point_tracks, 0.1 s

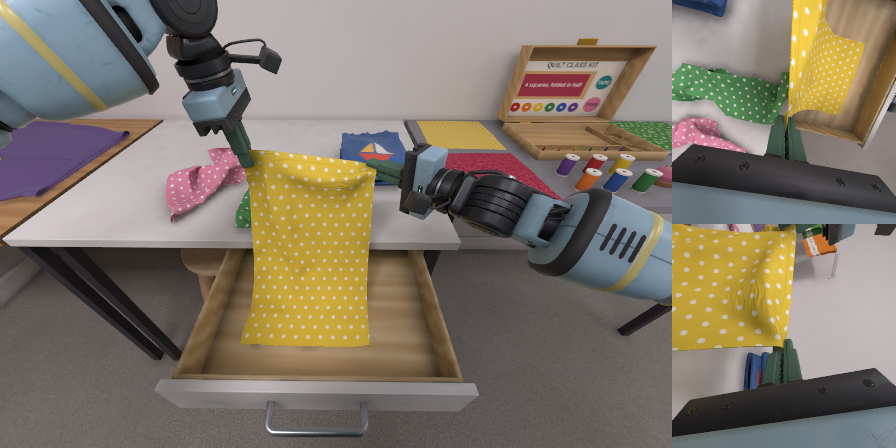R 71 -106 476, -73 -39 56, -7 -77 -63, 2. L -152 -112 439, 14 67 73, -2 74 -68, 2. Base. Head 0 42. Camera 1171, 0 -74 -67
0: (434.3, 185.9, 0.409)
1: (372.8, 171.0, 0.483)
2: (373.2, 160.2, 0.469)
10: (212.1, 82.3, 0.352)
11: (244.4, 161.1, 0.432)
12: (247.6, 153.9, 0.446)
base: (0.000, 0.000, 0.000)
head: (0.000, 0.733)

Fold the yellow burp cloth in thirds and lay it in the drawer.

0: (434.5, 186.0, 0.409)
1: (373.1, 170.6, 0.482)
2: (373.4, 160.7, 0.470)
10: (212.1, 82.4, 0.352)
11: (244.5, 160.8, 0.432)
12: (247.4, 154.2, 0.446)
